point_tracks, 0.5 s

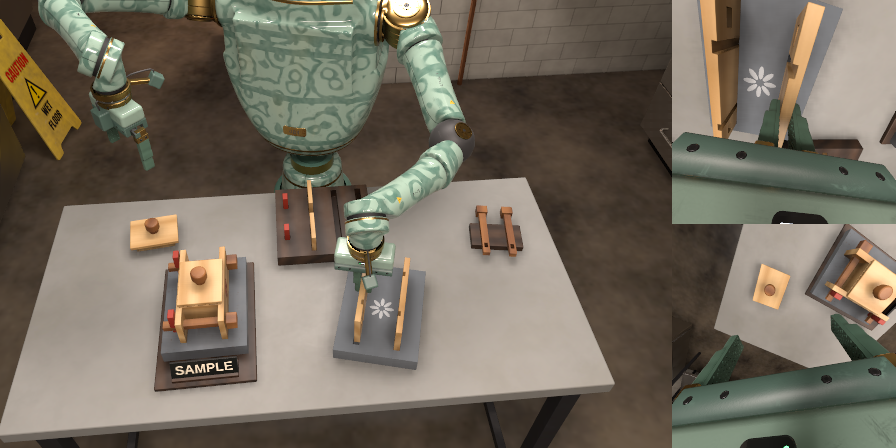R -408 -149 1220, 0 68 74, 73 51 -46, 110. L 56 124 1244, 1 64 77, -99 -12 11, 12. Base. Camera 1968, 0 -68 -74
0: (113.6, 98.2, 1.131)
1: (111.3, 133.7, 1.250)
2: (148.7, 163.3, 1.190)
10: (364.2, 247.9, 1.152)
11: (355.1, 283.1, 1.246)
12: (370.6, 285.1, 1.243)
base: (0.000, 0.000, 0.000)

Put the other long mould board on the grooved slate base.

0: (113.6, 98.1, 1.132)
1: (111.3, 133.6, 1.250)
2: (148.6, 163.2, 1.190)
10: (364.3, 250.9, 1.159)
11: (357.6, 285.9, 1.252)
12: (367.3, 287.3, 1.250)
